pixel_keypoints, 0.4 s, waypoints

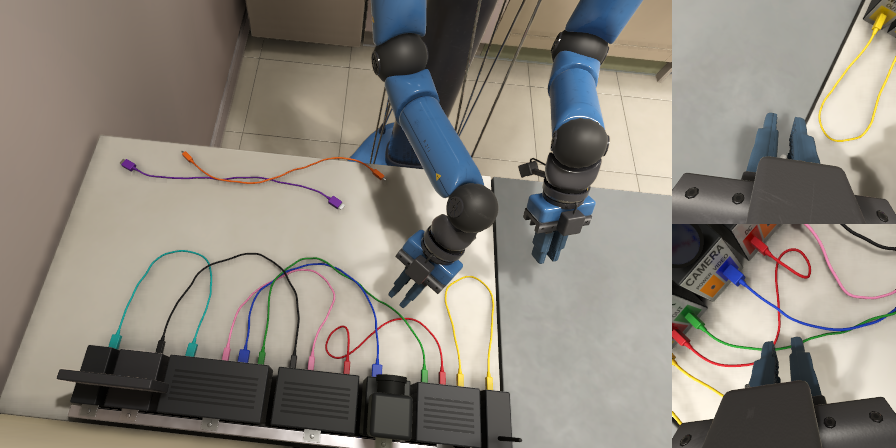R 120 128 819, -39 68 62, -71 -65 27, 16. L 384 53 823, 6 79 61, -98 15 -10, 16. Base. Camera 888, 3 -41 -91

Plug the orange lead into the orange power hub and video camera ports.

R600540499572614499557593499 L723461500 B500471500
